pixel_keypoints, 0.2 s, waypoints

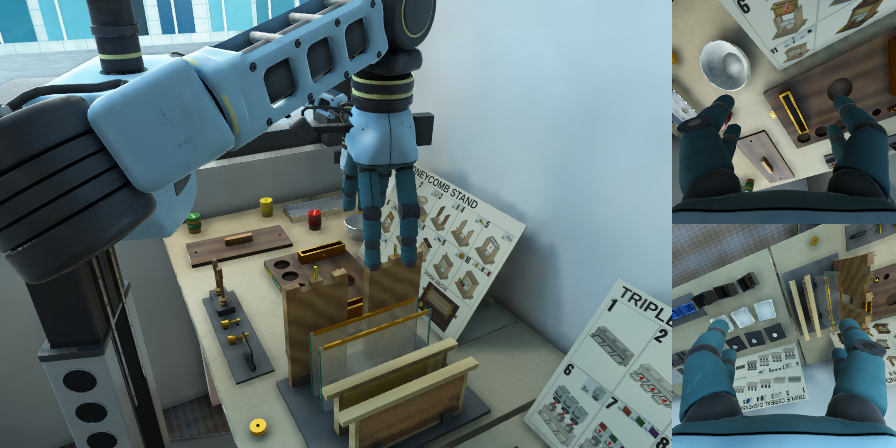R 45 0 522, 0 88 48, -15 -47 87, 112, tips 19 -66 131, 19 66 131, -19 66 131, -19 -66 131. L 44 -75 1231, 0 88 47, 0 47 -88, 103, tips 19 60 131, 19 -60 131, -19 -60 131, -19 60 131. Base. Camera 717, 0 -88 -48

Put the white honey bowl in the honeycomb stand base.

R544342500554546500527462500 L517406563517482561517451561i500500500m500500500r500500500
